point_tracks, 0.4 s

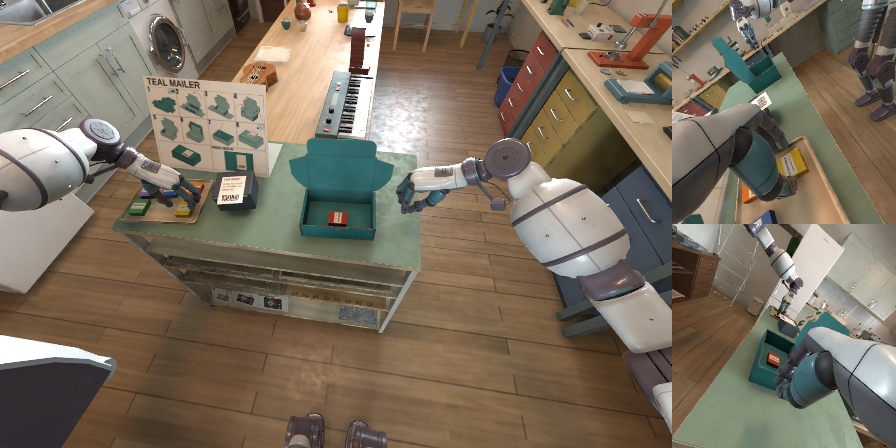R 200 -47 734, -25 50 83, -93 -35 -8, 0, tips 21 50 152, 30 64 155, 6 63 154. L -497 -67 846, 0 57 82, -100 -2 1, 52, tips 21 -22 153, 30 -94 155, 6 -94 154. Base. Head 8 55. Camera 1504, 0 -57 -82
0: (431.7, 178.2, 0.634)
1: (410.9, 207.4, 0.734)
2: (404.2, 204.8, 0.733)
3: (0.021, 0.050, 0.152)
4: (0.030, 0.064, 0.155)
5: (0.006, 0.063, 0.154)
10: (158.3, 174.7, 0.748)
11: (167.6, 201.7, 0.847)
12: (190.0, 202.0, 0.846)
13: (0.021, -0.022, 0.153)
14: (0.030, -0.094, 0.155)
15: (0.006, -0.094, 0.154)
base: (0.000, 0.000, 0.000)
head: (0.141, 0.961)

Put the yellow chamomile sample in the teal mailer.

0: (431.6, 177.9, 0.634)
1: (410.8, 207.1, 0.734)
2: (404.2, 204.6, 0.733)
3: (0.021, 0.053, 0.152)
4: (0.030, 0.063, 0.154)
10: (163.0, 180.6, 0.768)
11: (171.4, 206.3, 0.867)
12: (193.4, 206.6, 0.866)
head: (0.140, 0.959)
